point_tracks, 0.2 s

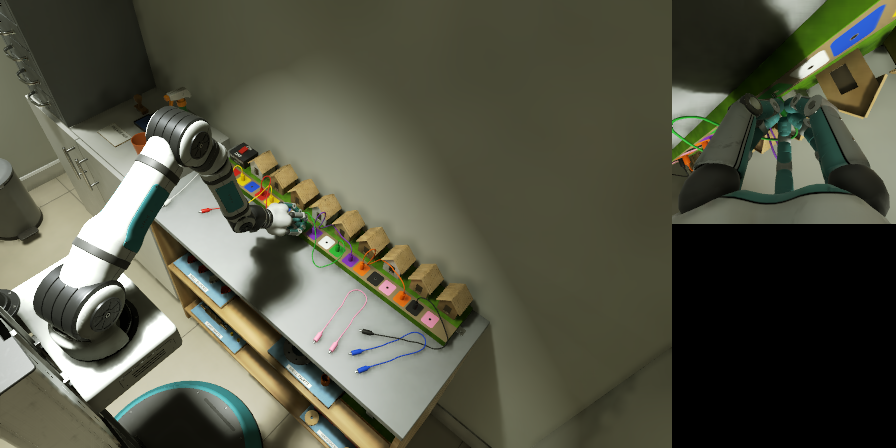R -115 -11 1487, 60 3 80, 49 -80 -34, 11, tips 0 -13 146, 13 -4 147, 7 10 146, -8 12 147, -13 -5 147. Base. Camera 1203, 6 -64 -77
0: (272.7, 218.2, 1.392)
1: (297.0, 223.5, 1.493)
2: (301.4, 215.8, 1.482)
3: (0.000, -0.013, 0.146)
4: (0.013, -0.004, 0.147)
5: (0.007, 0.010, 0.146)
6: (-0.008, 0.012, 0.147)
7: (-0.013, -0.005, 0.147)
base: (0.000, 0.000, 0.000)

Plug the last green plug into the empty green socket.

0: (272.7, 217.5, 1.389)
1: (297.9, 221.5, 1.488)
2: (300.8, 216.5, 1.481)
4: (0.013, -0.004, 0.146)
5: (0.001, 0.007, 0.143)
6: (-0.002, 0.004, 0.142)
7: (-0.013, -0.005, 0.146)
